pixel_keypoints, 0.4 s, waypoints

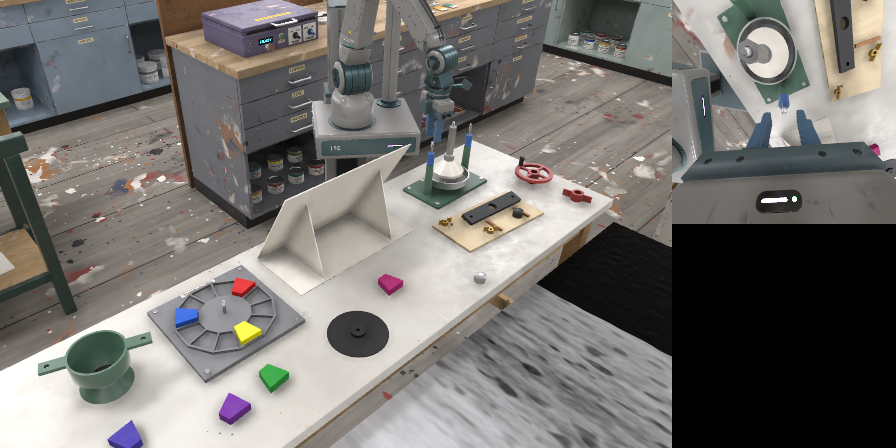R 287 -263 1640, 0 82 57, 37 53 -76, 36. Base. Camera 952, 0 -82 -58

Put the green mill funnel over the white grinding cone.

R606221438596281442606291440 B500500500
